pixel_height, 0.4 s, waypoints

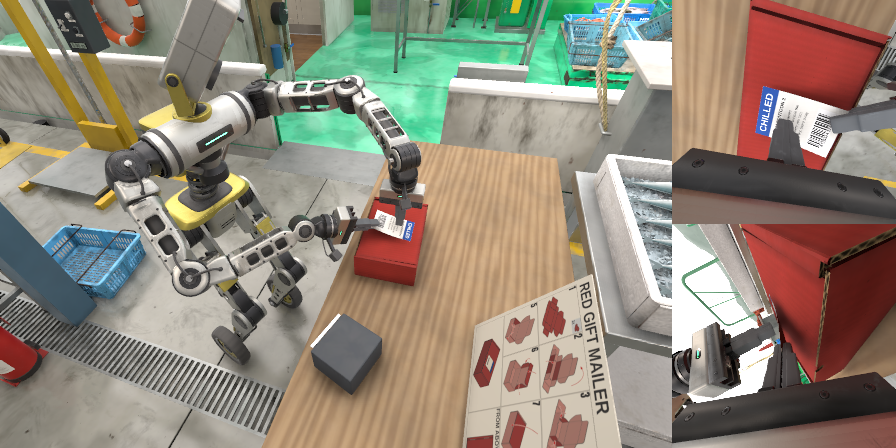R 62 704 720, 92 27 29, -30 95 10, 0. L 134 698 724, 0 100 1, -96 0 29, 0. Base. Camera 811, -4 70 72, 100 6 0

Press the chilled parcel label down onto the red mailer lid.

R372224102500500499499 L398226090500500500500 B500500500
